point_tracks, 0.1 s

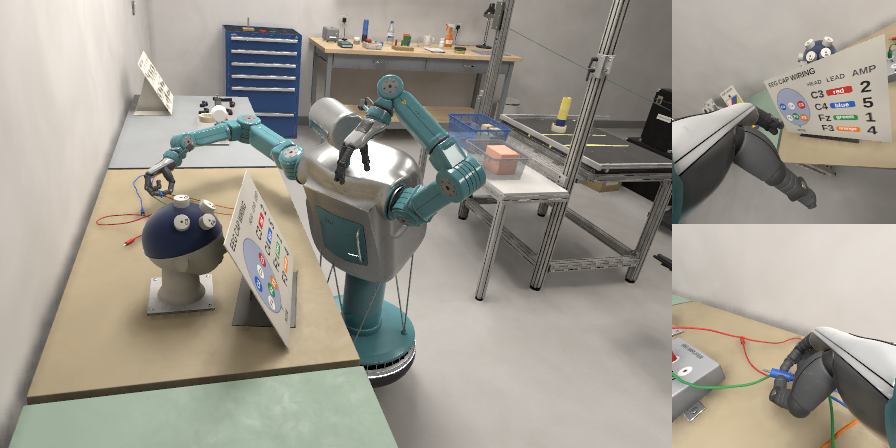R -580 -89 1707, 20 96 -18, -88 10 -46, 1, tips 18 33 107, 19 54 110, 6 45 63. L 45 -132 1320, -8 89 45, 63 -30 72, 96, tips 15 12 123, 21 -106 124, 4 -106 125. Base. Camera 793, 8 -89 -45
0: (154.3, 161.8, 1.728)
1: (162.7, 195.8, 1.711)
2: (156.0, 196.2, 1.702)
3: (0.018, 0.033, 0.107)
4: (0.019, 0.054, 0.110)
5: (0.006, 0.045, 0.063)
10: (357.3, 125.4, 1.267)
11: (365.9, 166.3, 1.362)
12: (338.3, 176.6, 1.278)
13: (0.015, 0.012, 0.123)
14: (0.021, -0.106, 0.124)
15: (0.004, -0.106, 0.125)
base: (0.000, 0.000, 0.000)

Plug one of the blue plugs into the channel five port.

0: (156.4, 161.3, 1.704)
1: (165.3, 196.2, 1.694)
2: (159.1, 196.6, 1.683)
3: (0.018, 0.038, 0.104)
4: (0.020, 0.046, 0.105)
10: (357.3, 125.5, 1.267)
11: (365.9, 166.3, 1.362)
12: (338.4, 176.7, 1.279)
